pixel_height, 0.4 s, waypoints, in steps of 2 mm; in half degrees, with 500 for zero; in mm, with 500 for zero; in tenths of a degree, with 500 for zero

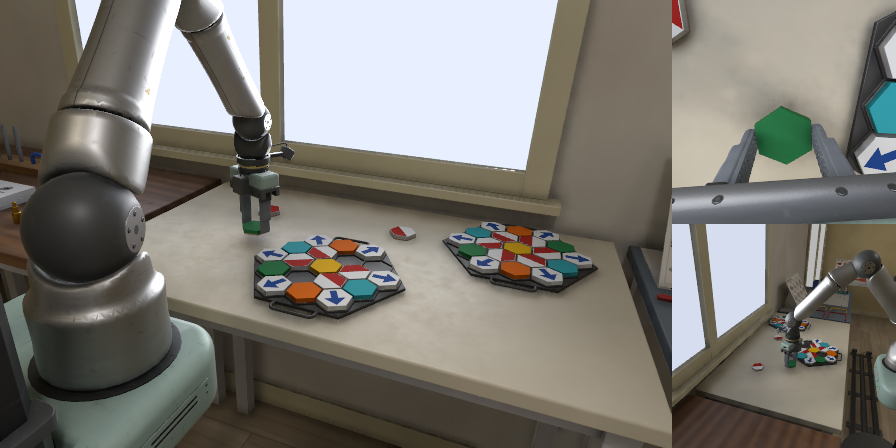R -163 414 971, 0 100 0, 73 0 -69, 53. Base. Camera 1295, 1 39 92, 100 -3 0

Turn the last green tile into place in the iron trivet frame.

R315227452500476500492
